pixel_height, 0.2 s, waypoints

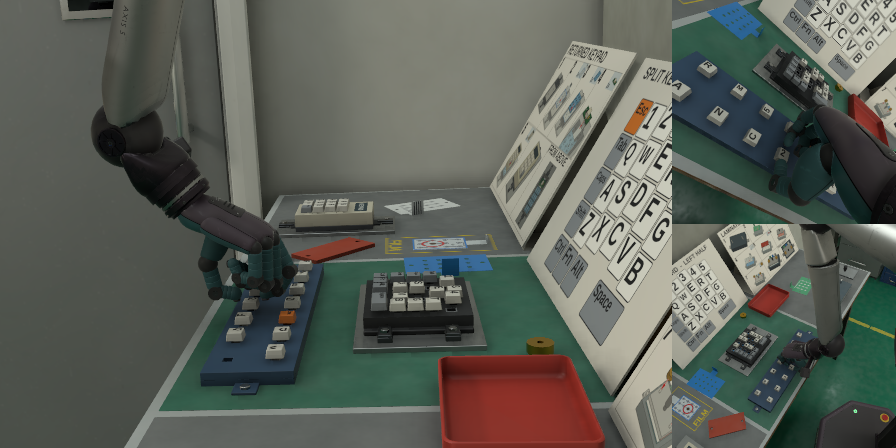R -114 320 931, 2 100 0, 100 -2 -6, 10, tips 18 29 107, 18 64 108, 6 43 74, -10 41 66, -22 39 59. Base. Camera 341, -1 24 97, 100 5 0

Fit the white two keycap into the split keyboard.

R251306017500500500501t500500500i500500500m500501499r500500499l500500500 B500500500
